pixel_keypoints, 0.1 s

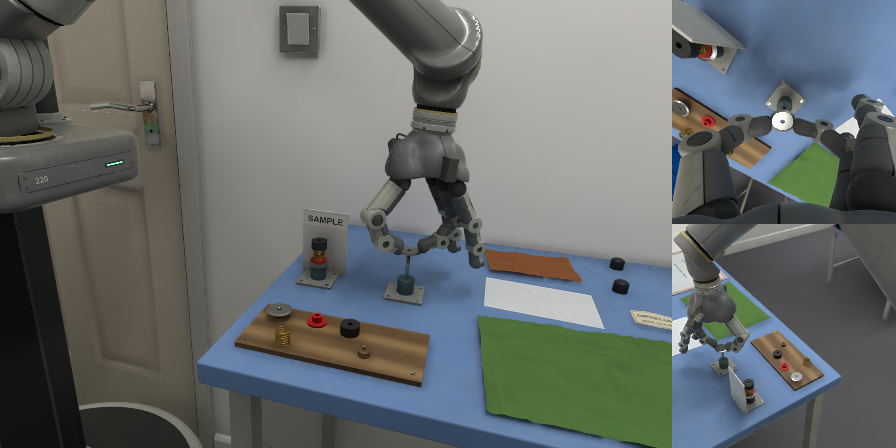R 111 39 667, -11 94 31, 94 0 35, 25, tips 0 -27 158, 30 97 176, 0 21 159, -30 97 176. Camera 326, 4 -94 -33

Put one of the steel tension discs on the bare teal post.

R584425503564543507581541499t500505498i500500500m500494498r500500500
